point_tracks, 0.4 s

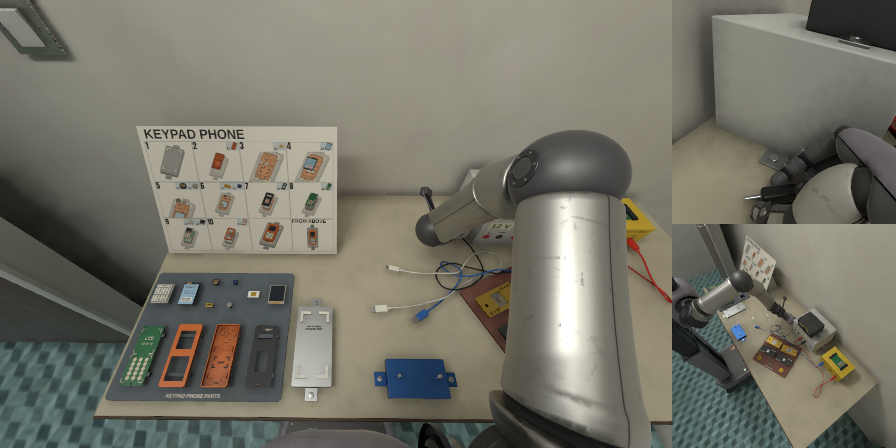R 296 -2 726, 0 -1 100, 100 0 0, 8, tips 13 25 105, 13 55 106, 6 36 62, -8 34 55. Base. Camera 586, 0 -61 -79
0: (466.5, 222.4, 0.606)
1: (439.7, 222.1, 0.726)
2: (450.2, 222.1, 0.726)
3: (0.013, 0.025, 0.105)
4: (0.013, 0.055, 0.106)
5: (0.006, 0.036, 0.062)
6: (-0.008, 0.034, 0.055)
base: (0.000, 0.000, 0.000)

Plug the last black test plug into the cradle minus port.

0: (464.7, 223.3, 0.605)
1: (435.8, 223.3, 0.725)
2: (447.2, 222.7, 0.726)
3: (0.011, 0.022, 0.105)
4: (0.013, 0.054, 0.106)
